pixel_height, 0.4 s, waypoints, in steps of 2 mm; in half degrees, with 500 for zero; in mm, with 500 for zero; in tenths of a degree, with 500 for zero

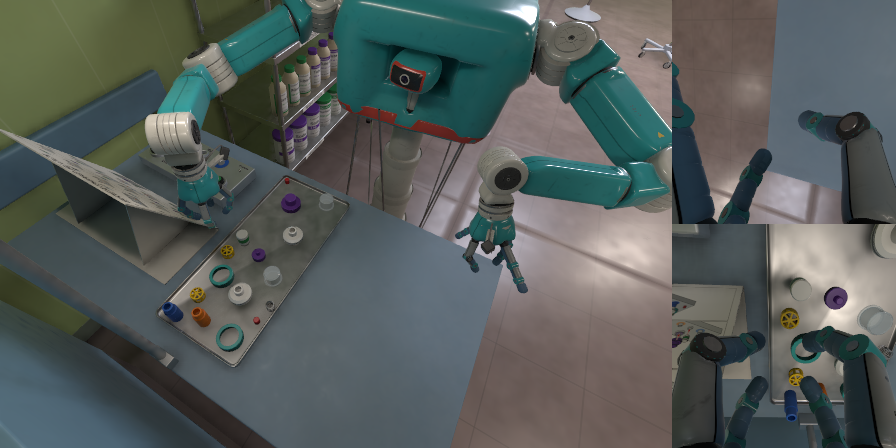R -259 568 442, 1 100 0, 29 -1 -96, 45, tips 0 -29 123, 29 0 123, 0 29 123, -29 0 123. L 339 585 333, 16 92 -36, -95 4 -32, 36, tips 0 25 124, 96 0 108, 0 -24 123, -96 0 108. Base. Camera 1578, 3 81 59, 100 -3 0

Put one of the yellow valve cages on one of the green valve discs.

R222241456499502500501t500500500i500500500m500501500r499500500 L485263496500500500501i499500500m500499500 B500500500
